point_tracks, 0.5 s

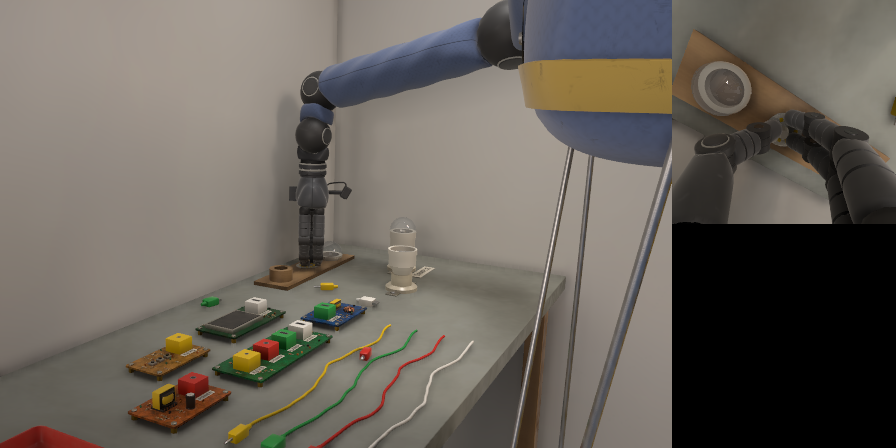R -55 69 1519, -3 98 19, 3 19 -98, 3, tips 0 -14 177, 15 10 178, -15 13 179. Base. Camera 408, 2 -98 -20
0: (311.1, 200.6, 1.496)
1: (310.0, 253.2, 1.530)
2: (310.0, 255.6, 1.507)
3: (0.000, -0.014, 0.177)
4: (0.015, 0.010, 0.178)
5: (-0.015, 0.013, 0.179)
base: (0.000, 0.000, 0.000)

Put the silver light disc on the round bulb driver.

0: (311.2, 194.8, 1.491)
1: (310.1, 247.5, 1.525)
2: (310.6, 249.7, 1.505)
3: (0.000, -0.011, 0.176)
5: (-0.015, 0.010, 0.178)
